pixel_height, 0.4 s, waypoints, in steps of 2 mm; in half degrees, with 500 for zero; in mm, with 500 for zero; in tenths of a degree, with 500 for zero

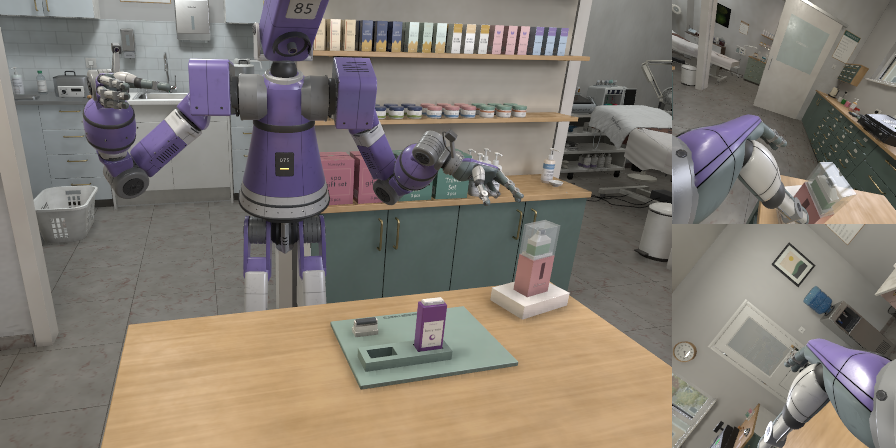R -367 105 1006, 94 4 -35, -35 -3 -94, 96, tips 15 -12 123, 21 106 124, 4 106 125, -13 107 122. L 419 361 1182, 39 57 -73, -88 0 -47, 91, tips 15 7 124, 23 -96 127, 6 -101 126, -10 -40 66. Base. Camera 1438, 1 35 94, 100 -3 0

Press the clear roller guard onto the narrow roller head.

done
